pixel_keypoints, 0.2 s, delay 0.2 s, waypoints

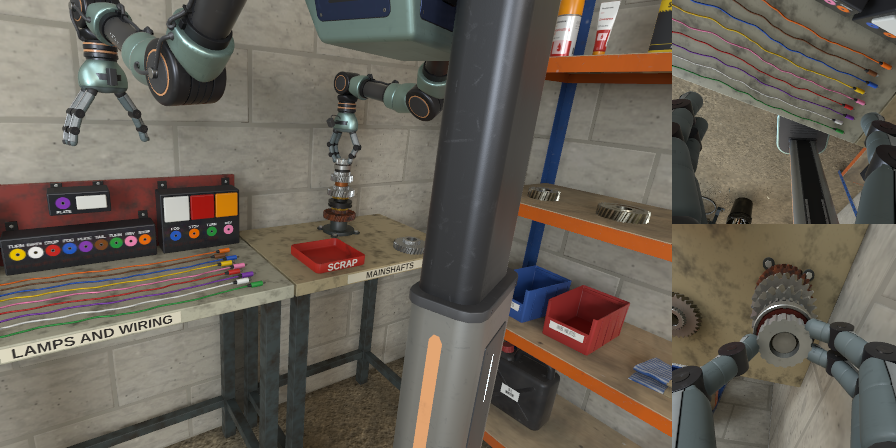R 24 -216 1352, -6 95 30, -77 -24 59, 36, tips 0 -28 145, 12 25 146, -12 25 146. L -470 -182 850, -6 95 30, 60 -20 77, 126, tips 0 75 145, 12 -74 147, -12 -74 147. Base. Camera 449, 6 -95 -30

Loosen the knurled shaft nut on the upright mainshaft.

R510345500513401515501400484t500524491i500480494m500481494 L268276499308366499236370499 B500499500
